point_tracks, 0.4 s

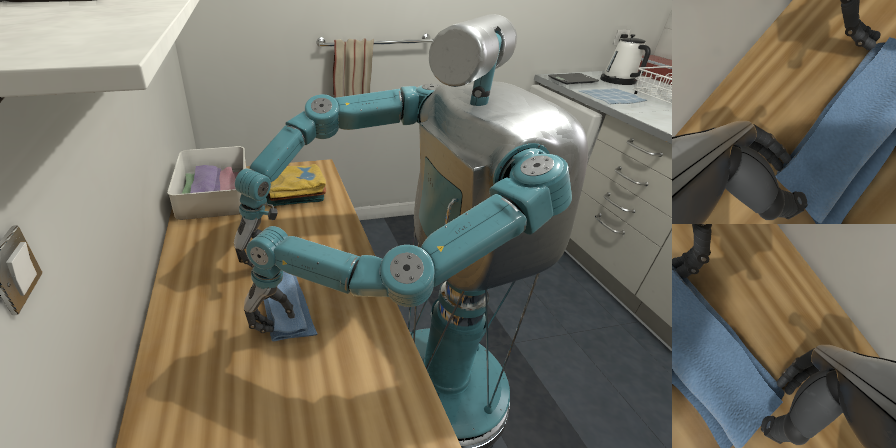R -201 91 1159, 45 62 64, -81 58 0, 42, tips 15 18 124, 21 75 125, 4 76 125. L -132 221 966, 49 69 53, 87 -46 -20, 42, tips 15 -18 124, 21 -75 125, 4 -75 125. Base. Camera 772, 0 -83 -56
0: (237.1, 229.3, 1.081)
1: (271.9, 249.1, 1.159)
2: (253.8, 262.1, 1.158)
3: (0.015, 0.018, 0.124)
4: (0.021, 0.075, 0.125)
5: (0.004, 0.076, 0.125)
10: (247.4, 286.4, 0.903)
11: (289.5, 312.5, 0.960)
12: (267.1, 323.4, 0.973)
13: (0.015, -0.018, 0.124)
14: (0.021, -0.075, 0.125)
15: (0.004, -0.075, 0.125)
base: (0.000, 0.000, 0.000)

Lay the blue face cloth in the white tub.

0: (231.4, 224.4, 1.071)
1: (263.6, 248.0, 1.150)
2: (244.2, 259.8, 1.145)
10: (240.7, 282.8, 0.888)
11: (279.8, 312.7, 0.949)
12: (255.9, 322.0, 0.958)
13: (0.015, -0.018, 0.125)
